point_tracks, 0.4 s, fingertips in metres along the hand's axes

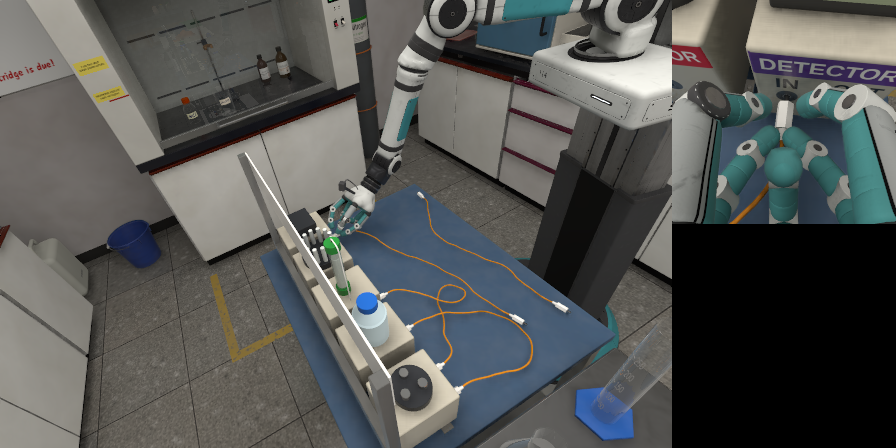R 16 17 1065, -54 83 15, 20 -4 98, 22, tips 0 -28 146, 27 -9 147, 3 7 146, 12 -17 93, -12 -2 149. Base. Camera 775, -18 -73 -66
0: (361.6, 196.2, 1.047)
1: (338.9, 228.9, 1.045)
2: (341.4, 228.1, 1.086)
3 thumb: (0.000, -0.028, 0.146)
4 index: (0.027, -0.009, 0.147)
5 middle: (0.003, 0.007, 0.146)
6 ring: (0.012, -0.017, 0.093)
7 little: (-0.012, -0.002, 0.149)
base: (0.000, 0.000, 0.000)

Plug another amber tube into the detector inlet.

0: (359.0, 196.8, 1.044)
1: (336.3, 229.4, 1.042)
2: (338.7, 228.7, 1.081)
5 middle: (-0.002, 0.003, 0.143)
7 little: (-0.006, 0.000, 0.146)
